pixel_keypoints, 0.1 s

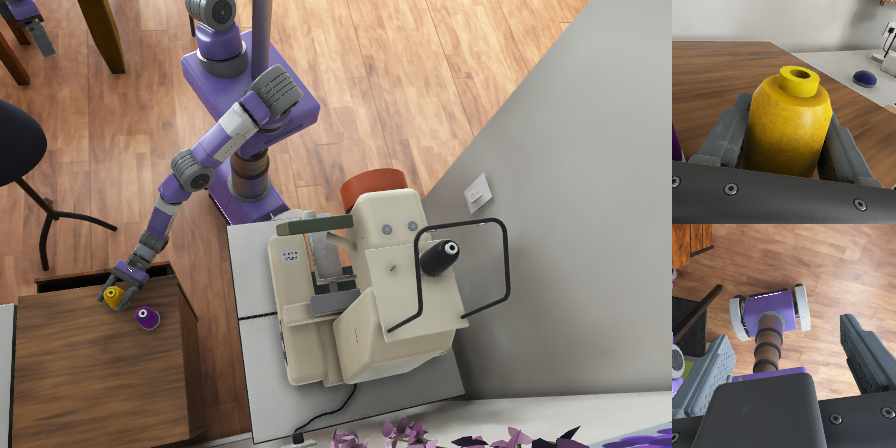R -709 -449 1079, -18 37 91, -58 -79 21, 94. L -674 235 1359, -45 83 -33, -88 -47 2, 54. Camera 1513, 18 -37 -91

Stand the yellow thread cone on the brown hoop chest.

R180155500 L299565503267609503285623503
